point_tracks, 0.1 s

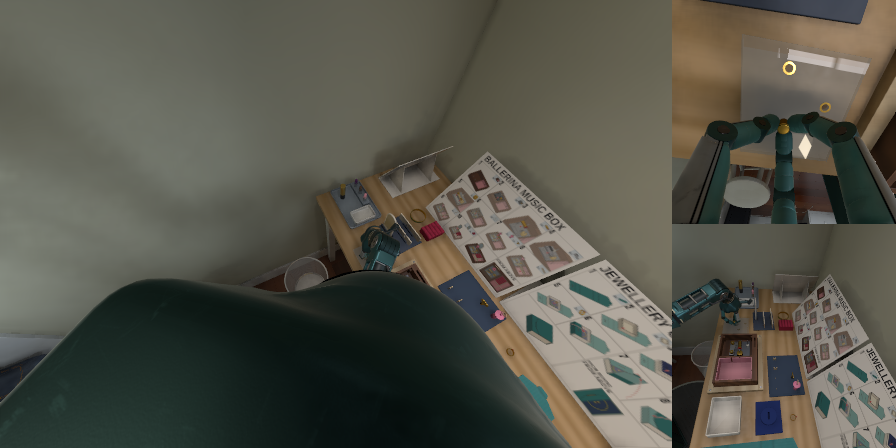R 131 114 857, 0 48 88, 8 87 -48, 7, tips 0 -14 152, 11 7 151, -8 4 151. Base. Camera 1607, 0 -48 -88
0: (374.0, 239.7, 0.752)
1: (368.8, 249.5, 0.863)
2: (369.9, 256.2, 0.850)
3: (0.000, -0.014, 0.152)
4: (0.011, 0.007, 0.151)
5: (-0.008, 0.004, 0.151)
base: (0.000, 0.000, 0.000)

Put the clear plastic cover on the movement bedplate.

0: (374.4, 239.5, 0.739)
1: (369.4, 249.3, 0.851)
2: (370.2, 254.3, 0.842)
3: (0.000, 0.000, 0.144)
4: (-0.006, -0.003, 0.141)
5: (0.008, -0.005, 0.140)
